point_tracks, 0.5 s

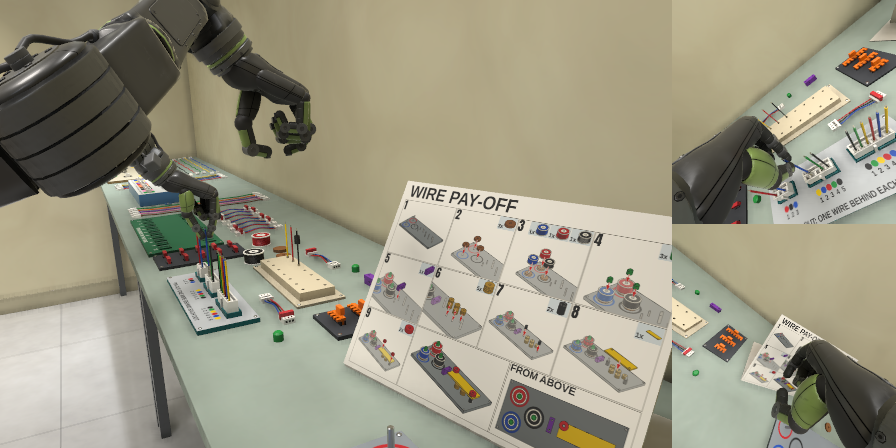R -74 -84 748, 5 97 24, 90 -15 42, 7, tips 17 31 107, 18 62 108, 7 44 74, -10 40 66, -21 39 60. L -267 17 1173, 12 96 26, -90 21 -39, 0, tips 15 -38 124, 16 -53 125, 6 -44 71, -10 -40 63, -21 -39 57. Base. Camera 424, -5 -97 -24
0: (271.0, 63.9, 0.719)
1: (268.5, 160.1, 0.742)
2: (287.9, 157.9, 0.754)
3: (0.017, 0.031, 0.107)
4: (0.018, 0.062, 0.108)
5: (0.007, 0.044, 0.074)
6: (-0.010, 0.040, 0.066)
7: (-0.021, 0.039, 0.060)
10: (194.1, 173.9, 1.142)
11: (199.9, 232.4, 1.169)
12: (209.5, 230.2, 1.177)
13: (0.015, -0.038, 0.124)
14: (0.016, -0.053, 0.125)
15: (0.006, -0.044, 0.071)
16: (-0.010, -0.040, 0.063)
17: (-0.021, -0.039, 0.057)
base: (0.000, 0.000, 0.000)

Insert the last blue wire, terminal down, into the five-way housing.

0: (271.0, 63.8, 0.719)
1: (268.3, 160.1, 0.742)
2: (287.9, 157.9, 0.754)
4: (0.017, 0.062, 0.108)
5: (0.007, 0.044, 0.073)
7: (-0.022, 0.039, 0.059)
10: (194.4, 177.8, 1.145)
11: (200.1, 236.1, 1.172)
12: (209.7, 233.9, 1.180)
13: (0.016, -0.041, 0.123)
14: (0.016, -0.050, 0.124)
16: (-0.010, -0.041, 0.063)
